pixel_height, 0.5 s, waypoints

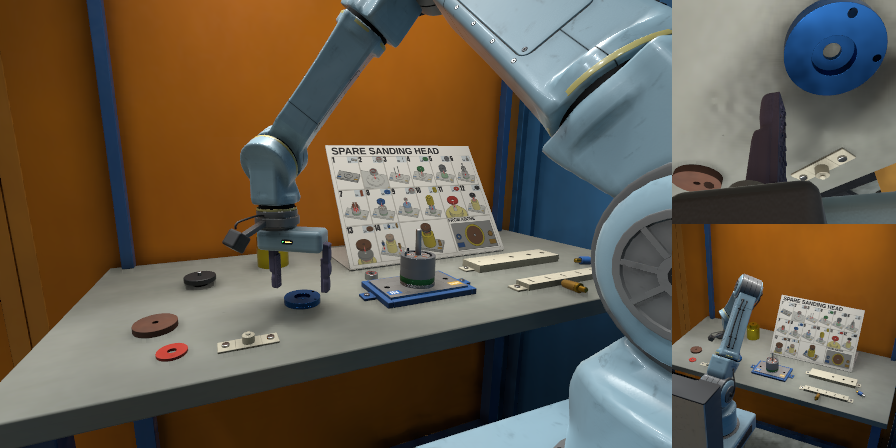R -94 189 528, 0 100 0, 96 0 -27, 72. Camera 229, 0 18 98, 100 1 0

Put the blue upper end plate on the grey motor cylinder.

R284291014500500500500
